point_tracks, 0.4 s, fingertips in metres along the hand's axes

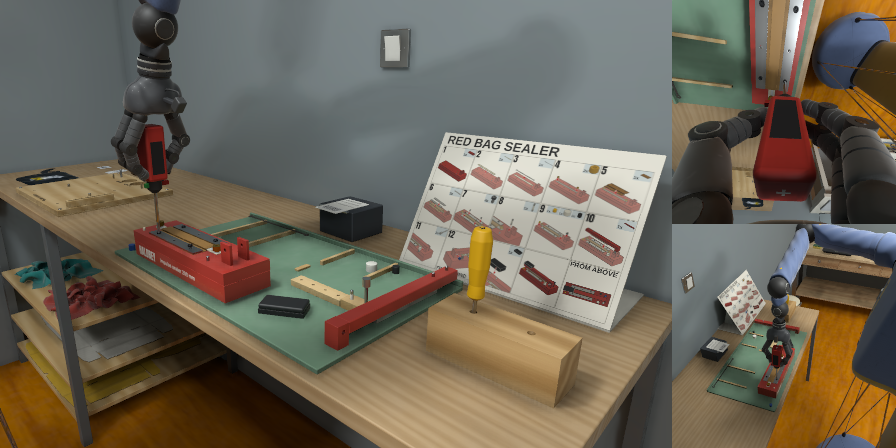R -363 -115 997, -17 89 42, -64 22 -73, 35, tips 0 -29 176, 15 29 177, -15 29 177. Camera 406, 0 -95 -30
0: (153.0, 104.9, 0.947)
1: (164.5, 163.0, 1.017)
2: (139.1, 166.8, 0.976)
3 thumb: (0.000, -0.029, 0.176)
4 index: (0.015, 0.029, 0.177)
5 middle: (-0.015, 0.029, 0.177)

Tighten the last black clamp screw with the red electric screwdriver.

0: (152.7, 99.1, 0.942)
1: (160.9, 158.2, 1.007)
2: (142.3, 160.9, 0.978)
3 thumb: (0.000, 0.000, 0.165)
4 index: (0.015, 0.005, 0.170)
5 middle: (-0.015, 0.006, 0.170)
